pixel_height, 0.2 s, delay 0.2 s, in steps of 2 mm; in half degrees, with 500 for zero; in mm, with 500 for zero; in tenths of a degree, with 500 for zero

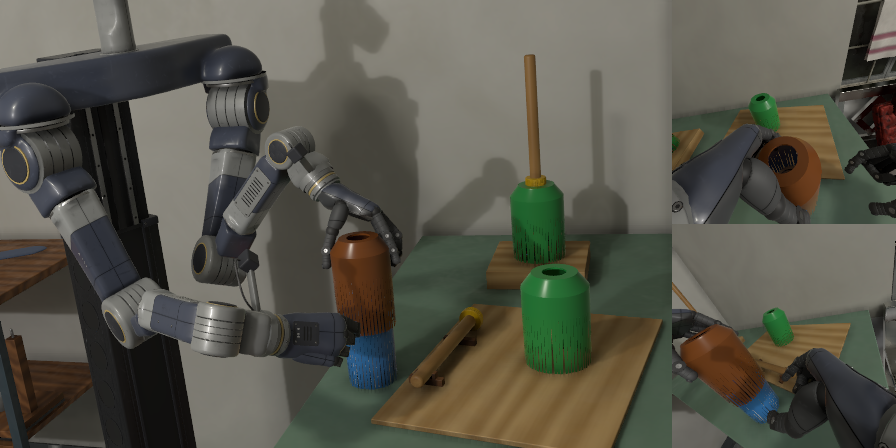R -66 550 1277, 16 52 84, 98 0 -18, 30, tips 15 16 125, 15 78 125, 6 44 74, -10 40 66, -21 39 60. L -10 475 1397, -4 89 -45, -100 0 9, 96, tips 16 11 123, 20 -104 124, 4 -98 125, -13 -96 122, -27 -97 106. Base. Camera 1491, -3 28 96, 99 11 0

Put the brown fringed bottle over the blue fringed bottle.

R332333470500500500499t500500500i500500500m500500500r500499500l500500500 L365295476500500500486t498493501i499515503m501512500r500500500l500500500 B500500500
